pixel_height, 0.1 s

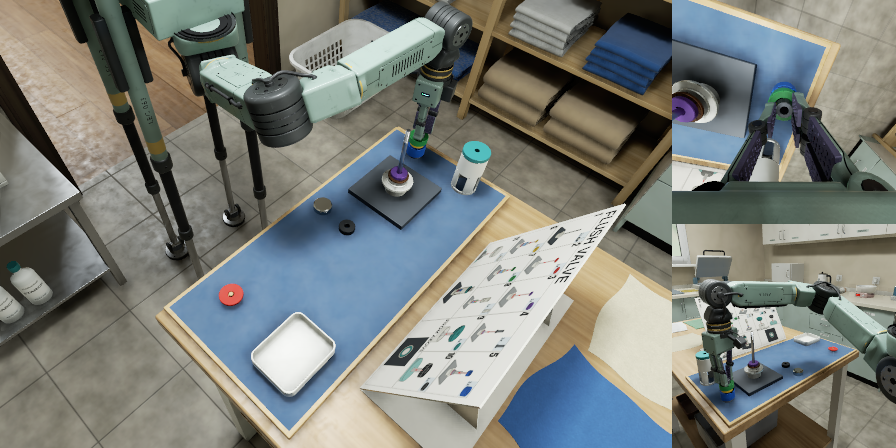R 226 709 811, 0 100 0, 45 0 89, 20. Base. Camera 804, 4 80 60, 100 -5 0

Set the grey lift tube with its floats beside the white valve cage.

R420128095500500500539 B500500500
